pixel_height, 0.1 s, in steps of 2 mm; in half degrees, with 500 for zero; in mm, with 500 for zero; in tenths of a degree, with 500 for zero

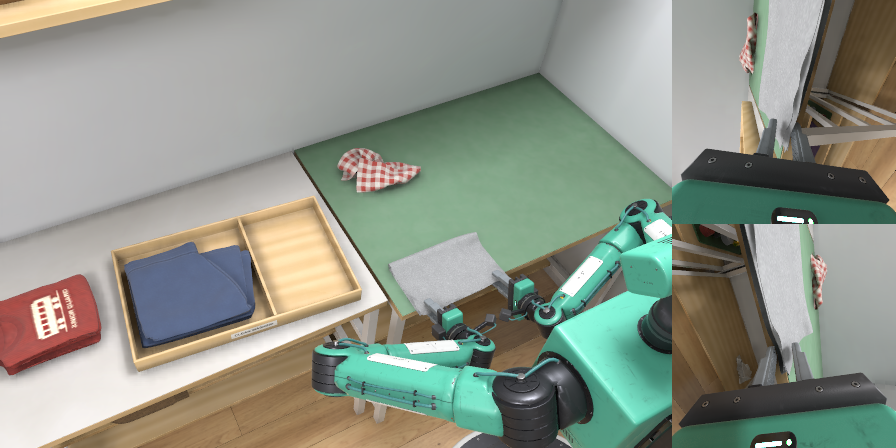R 479 1378 971, -42 34 84, -15 -94 30, 24. L 282 1377 876, -42 35 84, 15 94 -31, 22. Base. Camera 2166, 2 76 64, 100 -3 0

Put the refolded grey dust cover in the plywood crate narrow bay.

R497277395500500500496 L429306396500500500497 B500500500
